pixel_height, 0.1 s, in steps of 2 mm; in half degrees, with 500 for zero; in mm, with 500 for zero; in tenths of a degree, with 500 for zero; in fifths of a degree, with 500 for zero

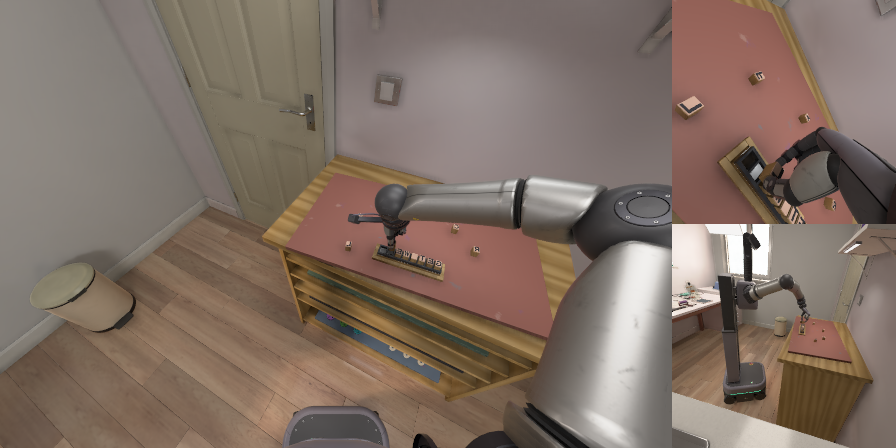R 150 499 386, 9 97 -23, 37 18 91, 8, tips 13 25 104, 13 53 105, 5 37 54, -8 35 48. Base. Head 0 48. Camera 1432, 0 74 67, 100 0 0

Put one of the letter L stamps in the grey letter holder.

R390243461498501500492t501512496i502488496m500501499r500500499 B500500500
